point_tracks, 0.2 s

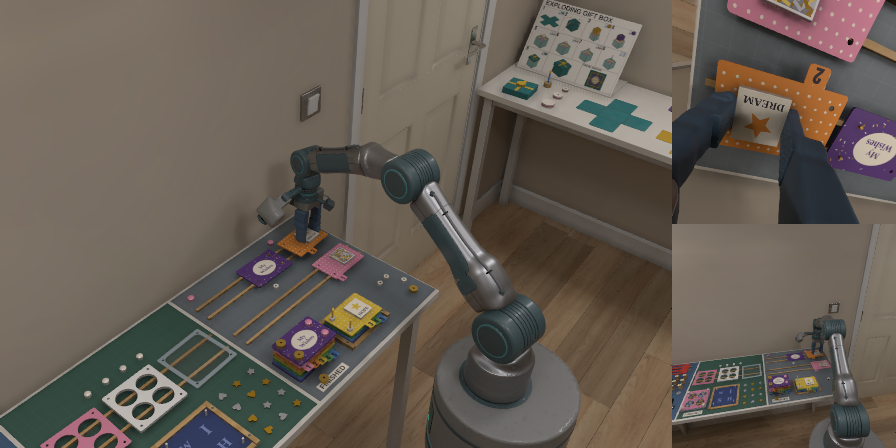R -98 37 2093, -10 83 55, -57 41 -71, 49. Base. Camera 2148, 4 -79 -61
0: (304.1, 200.5, 2.026)
1: (308.2, 230.8, 2.117)
2: (293.7, 240.9, 2.068)
base: (0.000, 0.000, 0.000)

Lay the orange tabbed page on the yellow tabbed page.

0: (311.3, 202.7, 1.986)
1: (315.1, 233.7, 2.076)
2: (300.8, 243.6, 2.029)
